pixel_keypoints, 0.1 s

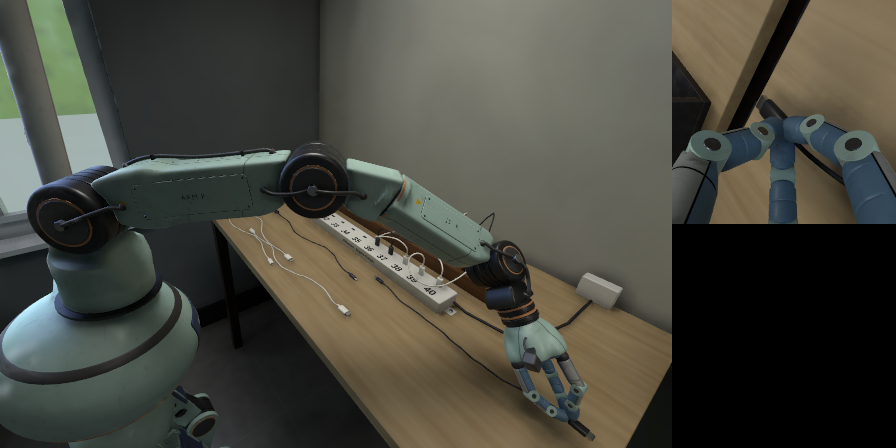R 372 301 522, 37 91 -17, -41 33 85, 0, tips 0 -7 147, 7 3 147, -7 3 147. Base. Camera 556, 3 -88 -48

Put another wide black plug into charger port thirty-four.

R694657487736767486723765486t500507497i491496495m509496495
